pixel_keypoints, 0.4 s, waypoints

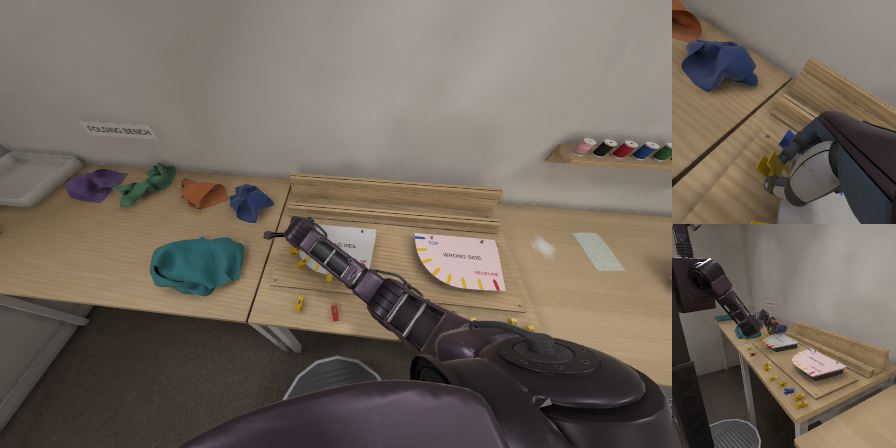R -141 41 736, -26 57 78, 3 -81 59, 6, tips 14 26 104, 14 51 105, 6 38 53, -9 35 47, -18 36 43. Base. Head -12 53. Camera 673, 0 -60 -80

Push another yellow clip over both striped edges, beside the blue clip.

R463487507458521510459515502t500511496i501489496m500500500r500500500l500500500 B500500500 E501500
